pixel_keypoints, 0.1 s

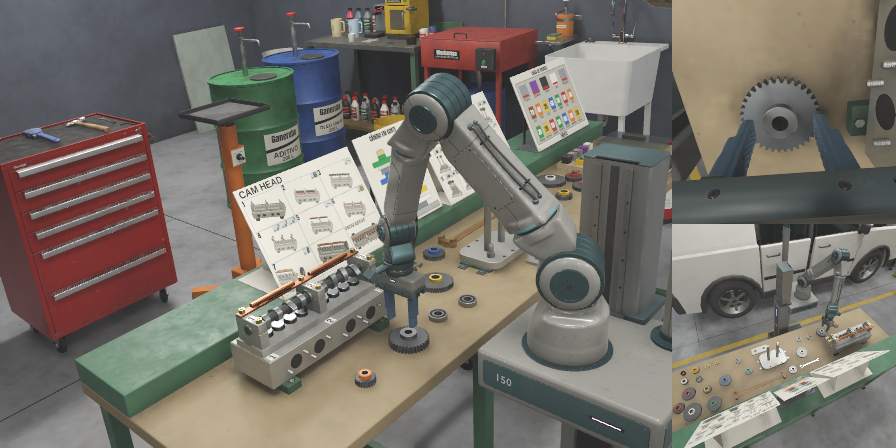R 152 215 1572, 9 92 39, -72 -22 66, 53. Base. Camera 906, -9 -91 -40

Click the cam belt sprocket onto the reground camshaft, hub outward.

R567577506583653505555638508 B500500500
